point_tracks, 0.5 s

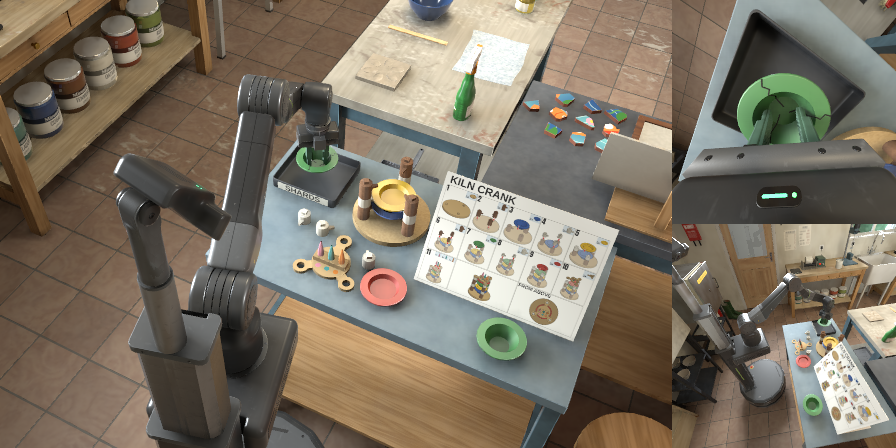R -54 -182 2112, -3 67 74, 98 -12 15, 34. Base. Camera 1531, 3 -66 -75
0: (316.7, 126.8, 2.023)
1: (306.8, 160.0, 2.108)
2: (325.5, 158.0, 2.116)
base: (0.000, 0.000, 0.000)

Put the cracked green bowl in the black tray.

0: (316.6, 135.4, 2.045)
1: (306.2, 167.9, 2.130)
2: (325.9, 165.7, 2.138)
